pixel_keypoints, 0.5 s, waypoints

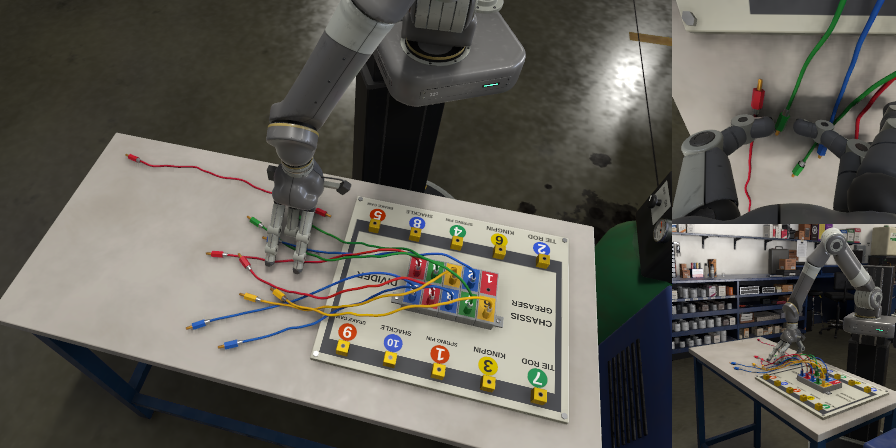R -70 -11 1100, 1 56 83, -29 79 -53, 23, tips 0 -24 158, 30 124 157, 0 22 161, -30 124 157. Base. Camera 919, 0 -56 -83

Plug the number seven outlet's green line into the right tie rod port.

R464444509469486506465504510t500505500i500499501m500495500r500500500 B500500500
